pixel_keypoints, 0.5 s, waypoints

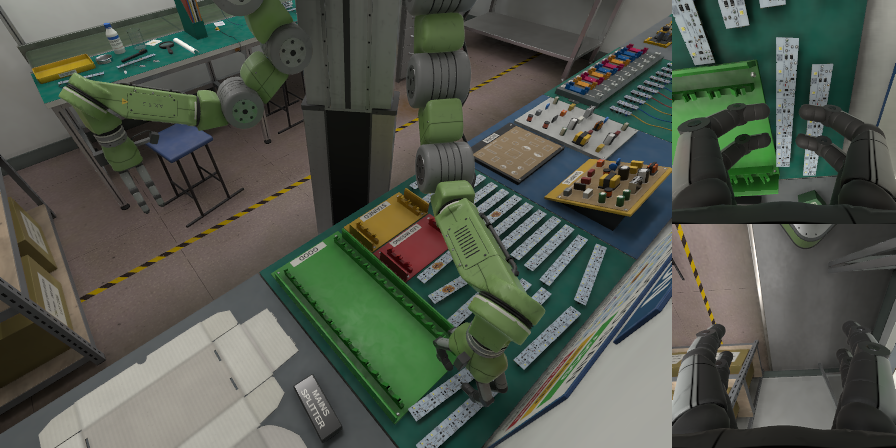R -493 -89 895, 4 67 74, 60 58 -55, 126, tips 18 -74 147, 18 74 147, -18 74 147, -18 -74 147. L 244 286 667, 4 67 74, 51 62 -59, 28, tips 18 22 131, 18 -22 130, -18 -22 130, -18 21 130. Base. Camera 736, -4 -67 -74

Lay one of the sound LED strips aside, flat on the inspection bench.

R285390500 L633701545626750541611722535t500500500i500500500m500500500r500500500 B500500500
